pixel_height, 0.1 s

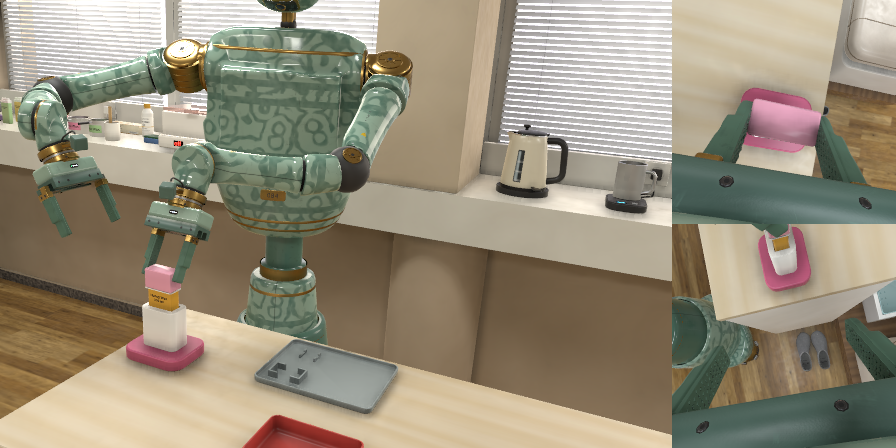R -448 339 1076, 45 87 -20, -41 0 -91, 110. L -287 397 988, -20 87 -44, -91 0 41, 57. Base. Camera 563, 2 28 96, 100 -6 0

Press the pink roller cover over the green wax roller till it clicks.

R089221224 L162274161499500500490 B500500500
